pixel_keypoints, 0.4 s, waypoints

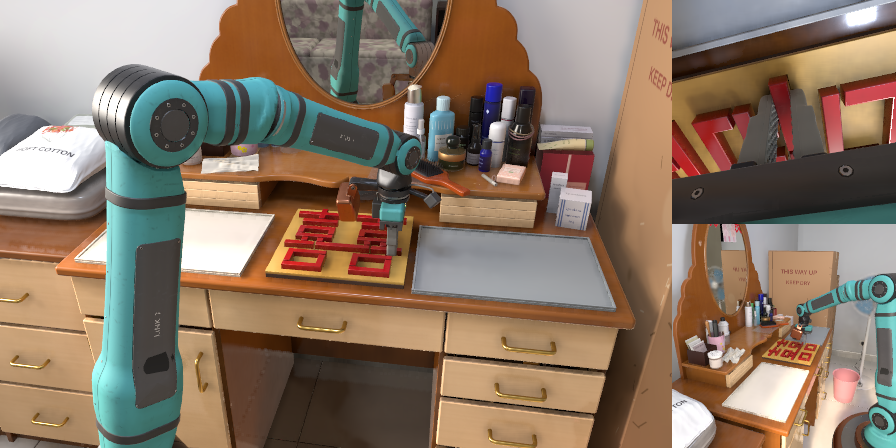R 124 52 1291, 1 88 47, -18 47 -86, 13. Camera 696, -2 -88 -48

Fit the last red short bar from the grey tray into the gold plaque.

R557460500556526506553542494
